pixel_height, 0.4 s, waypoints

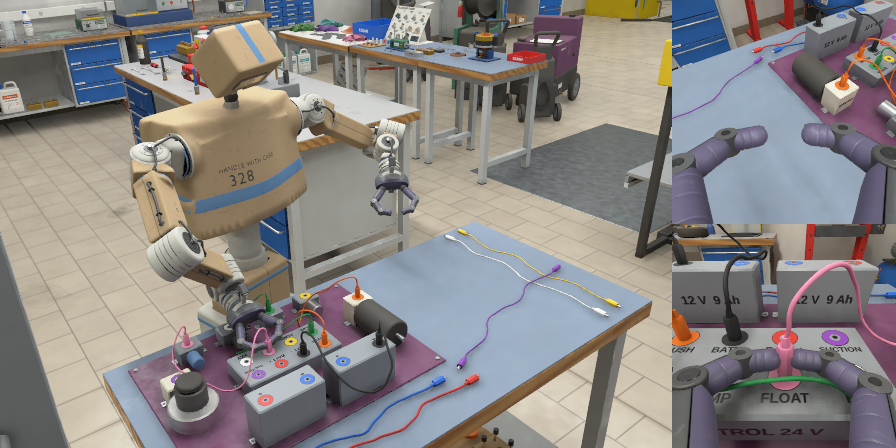R -185 846 1112, 57 21 -79, -82 5 -58, 6, tips 0 -10 129, 0 12 131. L 134 707 1480, 6 49 -87, -100 0 -7, 26, tips 0 22 130, 0 -21 130. Base. Camera 906, -2 44 90, 100 4 0

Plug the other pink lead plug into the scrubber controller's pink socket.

R270348052501500501494t500522482i500464467 L396214198500500500501i500499500 B500500500
